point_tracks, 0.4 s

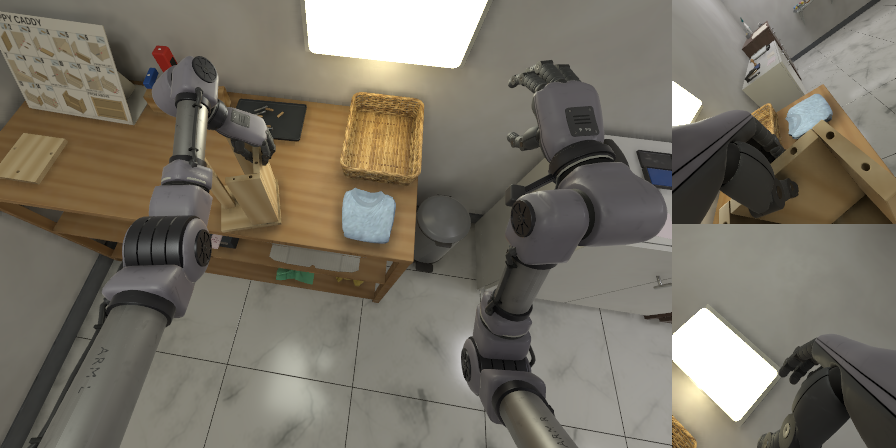R 294 -184 475, 4 -39 92, -9 -92 -39, 68, tips 15 5 124, 24 88 125, 5 89 125, -15 89 122, -37 88 109. L -192 -161 729, 1 40 92, -100 4 -1, 8, tips 15 -34 124, 21 -58 126, 5 -57 125, -12 -56 122, -30 -54 109. Base. Head 0 66. Camera 1609, 0 -41 -91
0: (567.6, 112.9, 0.365)
1: (512.3, 137.3, 0.492)
2: (520.6, 79.0, 0.458)
3: (0.015, 0.005, 0.124)
4: (0.024, 0.088, 0.125)
5: (0.005, 0.089, 0.125)
6: (-0.015, 0.089, 0.122)
7: (-0.037, 0.088, 0.109)
10: (243.8, 124.2, 0.619)
11: (252.2, 158.6, 0.729)
12: (263.5, 158.2, 0.729)
13: (0.015, -0.034, 0.124)
14: (0.021, -0.058, 0.126)
15: (0.005, -0.057, 0.125)
16: (-0.012, -0.056, 0.122)
17: (-0.030, -0.054, 0.109)
base: (0.000, 0.000, 0.000)
head: (0.000, 1.150)

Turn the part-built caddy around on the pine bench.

0: (567.5, 112.9, 0.365)
1: (512.2, 137.3, 0.492)
2: (520.6, 79.0, 0.458)
7: (-0.037, 0.088, 0.110)
10: (243.9, 126.3, 0.617)
11: (253.9, 160.3, 0.727)
12: (261.9, 160.5, 0.727)
13: (0.018, -0.077, 0.099)
14: (0.018, -0.028, 0.110)
15: (0.005, -0.044, 0.118)
16: (-0.012, -0.052, 0.120)
17: (-0.030, -0.053, 0.108)
